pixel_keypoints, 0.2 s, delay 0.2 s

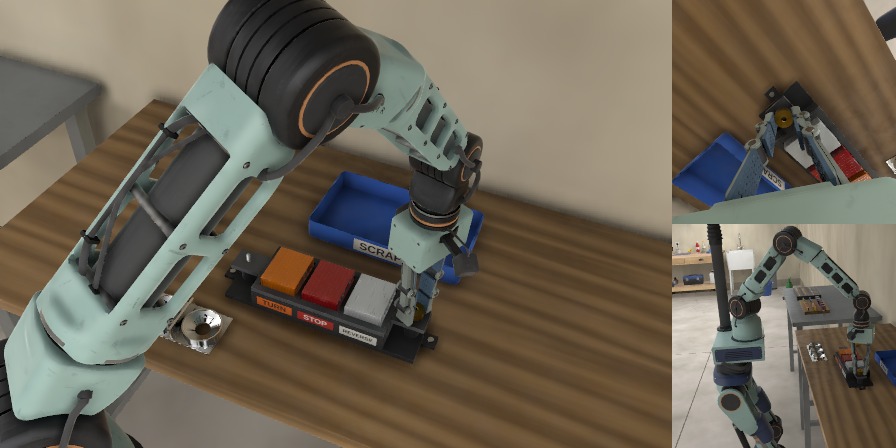R 118 120 944, -4 73 68, -76 42 -49, 26. Base. Camera 1660, 4 -73 -68

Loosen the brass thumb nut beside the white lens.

R590536498577612494579628503 B500500500
